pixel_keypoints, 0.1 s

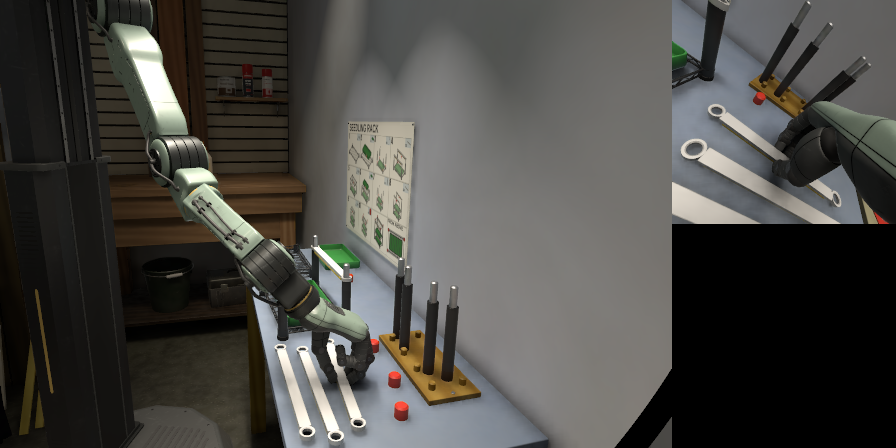R 9 278 805, 2 97 23, 97 -8 23, 13, tips 20 41 148, 31 73 150, 7 72 150, -13 48 74. Base. Camera 476, 2 -97 -23

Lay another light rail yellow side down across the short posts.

R503632500498721502509719498t503527489i498486495m500485493r500501497 B500500500
